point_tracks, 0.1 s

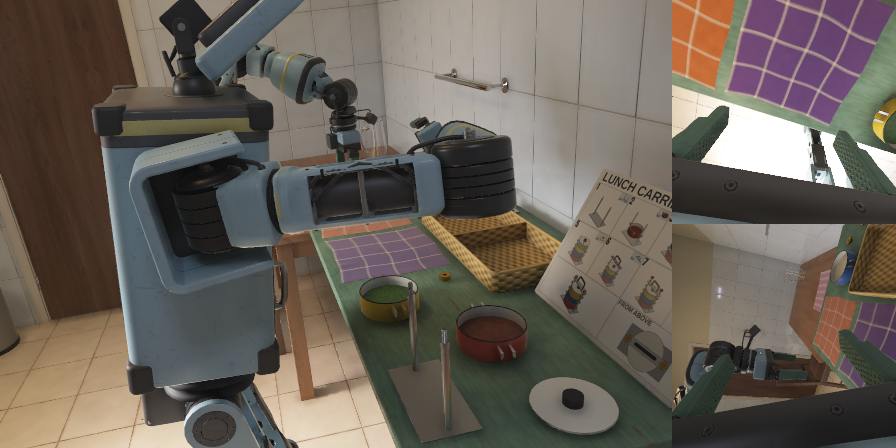R 201 -166 1167, -6 -22 97, 53 82 22, 110. L 34 -129 1413, 11 93 36, 28 32 -90, 110. Base. Camera 1482, -11 -93 -36
0: (441.9, 151.6, 1.050)
1: (413.2, 120.5, 1.153)
2: (442.6, 171.8, 1.181)
10: (343.1, 128.3, 1.370)
11: (355.7, 179.8, 1.354)
12: (340.5, 168.1, 1.472)
base: (0.000, 0.000, 0.000)

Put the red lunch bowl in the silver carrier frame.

0: (458.3, 156.8, 1.043)
1: (447.9, 126.9, 1.155)
2: (462.0, 185.8, 1.166)
10: (343.0, 128.2, 1.369)
11: (355.7, 179.7, 1.354)
12: (340.5, 168.0, 1.471)
